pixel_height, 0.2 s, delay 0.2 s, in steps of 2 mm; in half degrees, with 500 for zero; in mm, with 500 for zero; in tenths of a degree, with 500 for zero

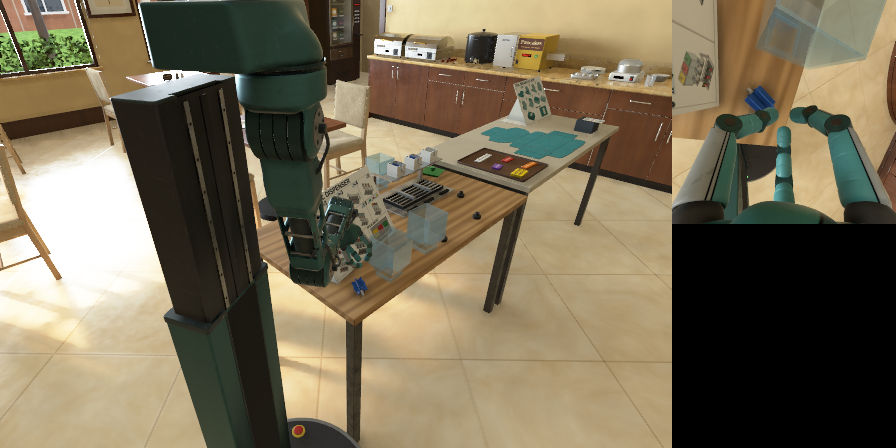R 65 737 1024, 43 90 6, 51 -19 -84, 17, tips 0 -17 153, 15 8 152, -15 9 153. Base. Camera 1613, -1 51 86, 100 2 0

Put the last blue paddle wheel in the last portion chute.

R348273409498484491499t500500500i500500500m500500500 B500500500
